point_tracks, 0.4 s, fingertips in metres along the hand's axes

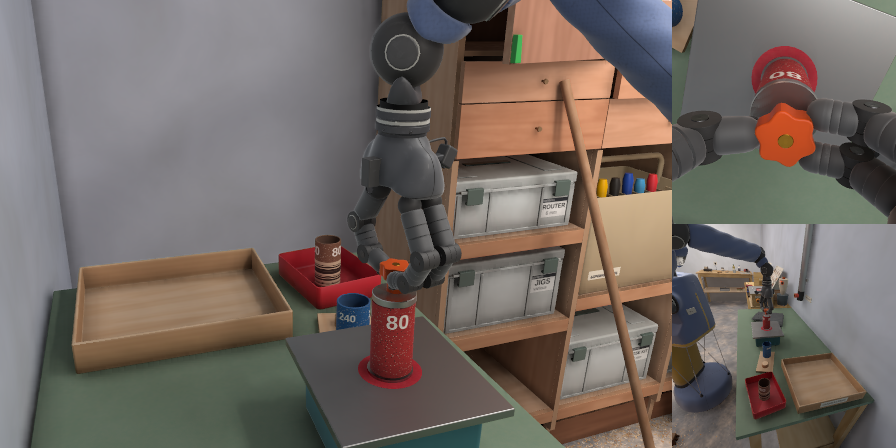R 70 65 716, -2 94 33, 56 29 -78, 25, tips 0 -25 158, 15 23 160, -15 20 159. Camera 1338, 2 -94 -34
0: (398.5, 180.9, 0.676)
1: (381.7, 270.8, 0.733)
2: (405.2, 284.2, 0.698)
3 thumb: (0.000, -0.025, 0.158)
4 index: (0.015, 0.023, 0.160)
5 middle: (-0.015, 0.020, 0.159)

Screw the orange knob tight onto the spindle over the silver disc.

0: (399.7, 180.2, 0.676)
1: (395.7, 271.6, 0.729)
2: (392.6, 281.5, 0.703)
3 thumb: (0.000, -0.016, 0.153)
4 index: (0.015, 0.015, 0.156)
5 middle: (-0.015, 0.015, 0.157)
